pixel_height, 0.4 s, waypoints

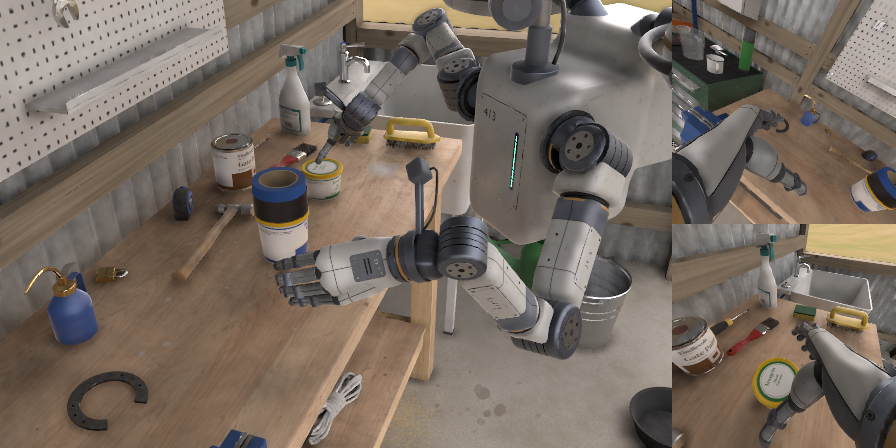R -53 687 1518, -53 83 16, 23 -4 97, 96, tips 13 -34 109, 21 128 109, 4 126 111, -14 113 114, -29 97 103. L -40 522 782, -39 51 76, 90 3 44, 96, tips 15 12 123, 21 -106 124, 4 -106 125, -13 -107 122, -28 -104 102. Camera 817, -2 51 86, 100 4 0

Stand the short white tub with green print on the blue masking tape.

R322149124500500500500t501502502i500496503m500498503r502511497l500522487 L320258295
